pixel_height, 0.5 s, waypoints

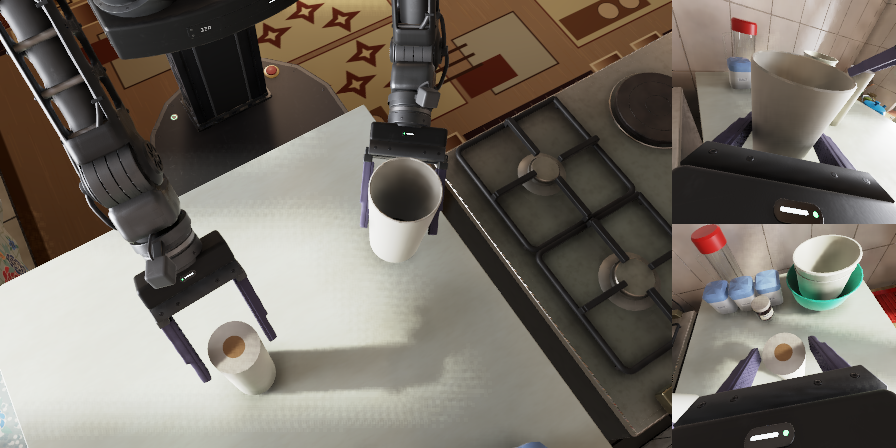R -128 741 149, 38 73 -57, -84 0 -55, 82. L 91 806 349, -11 37 -92, -99 0 12, 90. Camera 936, 0 92 40, 100 0 0

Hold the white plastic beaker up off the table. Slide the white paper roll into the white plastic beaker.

R234348195500500500490 L398223129500499500496
